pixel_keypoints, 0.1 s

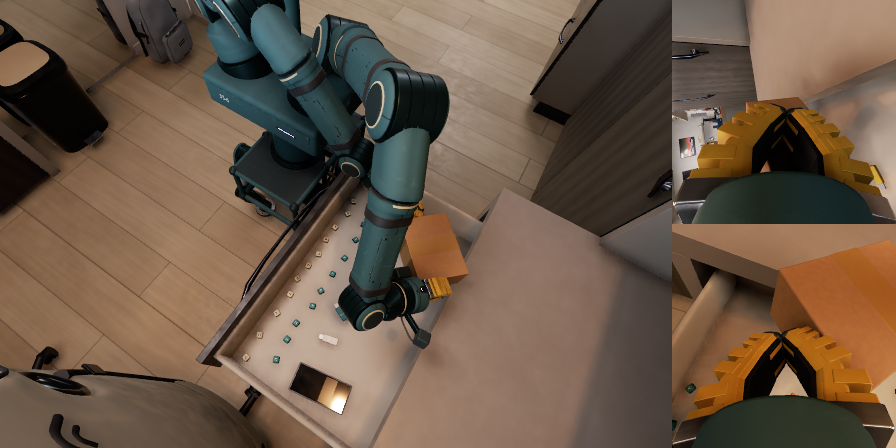R 187 -25 806, 72 59 36, -20 68 -70, 0. L 215 136 717, 86 -5 51, -44 46 77, 0. Camera 974, 4 -42 -90

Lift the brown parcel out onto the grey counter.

R544437492580480494578492487 L557607503599595503605591503
